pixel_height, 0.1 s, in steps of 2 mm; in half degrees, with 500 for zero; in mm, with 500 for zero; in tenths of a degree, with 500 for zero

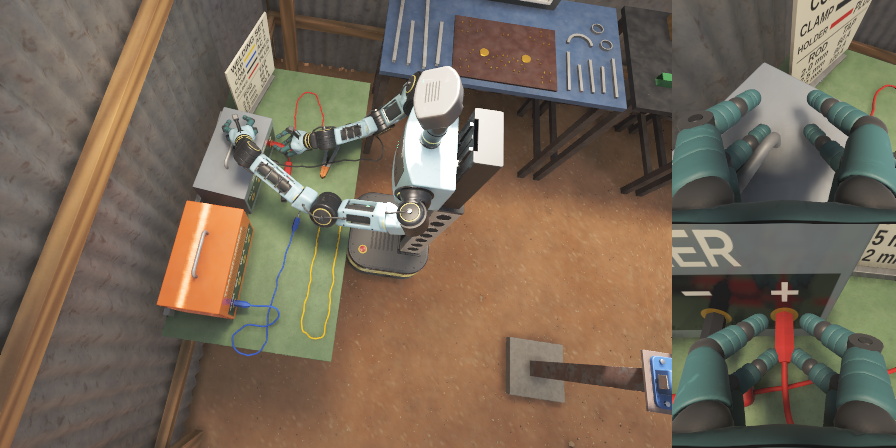R -151 1327 752, -80 56 21, 25 -1 97, 27, tips 19 -21 131, 19 22 131, -19 13 129, -19 -12 129. L -289 1199 753, -29 52 80, 94 0 34, 40, tips 19 28 131, 19 -28 131, -19 -21 130, -19 28 131. Base. Camera 2204, 5 95 31, 100 -5 0

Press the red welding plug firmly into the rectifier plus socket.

R280143439500500500499t500500500i500500500m500488495r500511495 L237122507500500500491t500495500i500505500m500501500r500495500 B500500500
